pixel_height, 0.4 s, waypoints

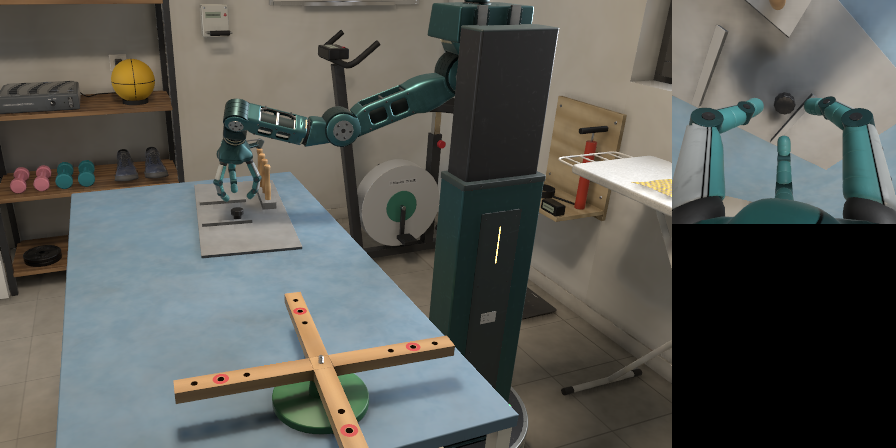R -262 590 1569, 0 100 0, 33 0 -94, 56, tips 0 -36 153, 31 18 153, -32 18 152. Base. Camera 673, 1 40 92, 100 -2 0

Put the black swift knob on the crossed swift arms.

R237209033500500500499t500500500i500500500m501500500 B500500500
